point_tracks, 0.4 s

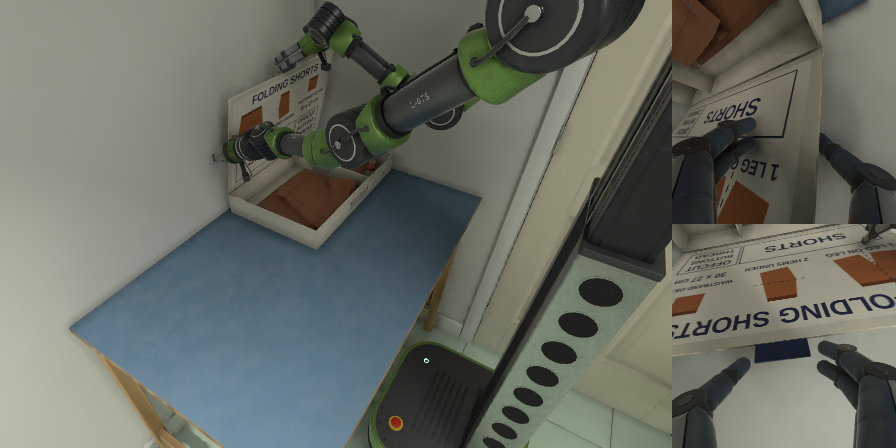R -136 -479 1166, -68 19 71, -55 50 -67, 72, tips 0 -45 145, 12 45 147, -12 43 146. L -301 -203 1188, -29 -4 95, -94 21 -28, 60, tips 0 39 145, 12 -38 146, -12 -38 147. Base. Camera 822, 2 -76 -65
0: (315.3, 39.5, 1.082)
1: (298.5, 56.9, 1.197)
2: (278.8, 64.2, 1.135)
3: (0.000, -0.045, 0.145)
4: (0.012, 0.045, 0.147)
5: (-0.012, 0.043, 0.146)
10: (237.0, 150.0, 1.073)
11: (221.2, 157.5, 1.177)
12: (248.0, 153.2, 1.199)
13: (0.000, 0.039, 0.145)
14: (0.012, -0.038, 0.146)
15: (-0.012, -0.038, 0.147)
base: (0.000, 0.000, 0.000)

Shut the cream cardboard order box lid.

0: (321.7, 47.5, 1.086)
1: (303.6, 63.0, 1.200)
2: (285.0, 71.7, 1.139)
3: (0.000, -0.046, 0.145)
4: (0.012, 0.045, 0.146)
5: (-0.012, 0.044, 0.146)
10: (237.0, 150.0, 1.073)
11: (221.2, 157.5, 1.177)
12: (248.0, 153.1, 1.199)
14: (0.012, -0.038, 0.147)
